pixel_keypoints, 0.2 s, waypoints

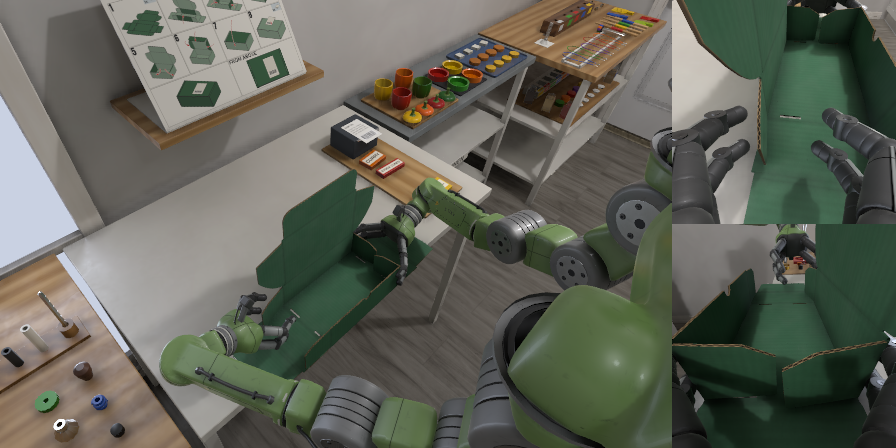R 84 91 1103, -68 67 -31, -72 -52 46, 126, tips 18 -90 135, 18 83 139, -18 82 140, -18 -91 136. L -138 202 965, 48 -13 87, 80 48 -37, 70, tips 19 43 147, 18 -43 147, -18 -43 146, -18 37 147. Base. Camera 1703, 3 -69 -72

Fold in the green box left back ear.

R562505500555578500511530500t500505503i500486506m500486506r500521510 L385684476435657487404632478t500500500i500501500m500499500r500506499 B500500500
